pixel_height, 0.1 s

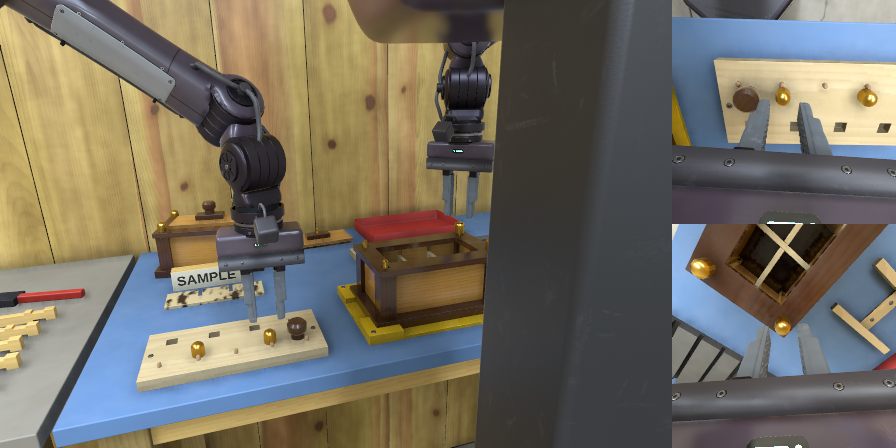R 212 203 726, 0 100 0, -85 0 52, 27. L -109 285 532, -1 100 0, -98 -1 -20, 27. Base. Camera 351, -1 29 96, 100 4 0

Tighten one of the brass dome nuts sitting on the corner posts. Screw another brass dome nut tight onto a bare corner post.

R459213139 L267317054500500499500 B500500500
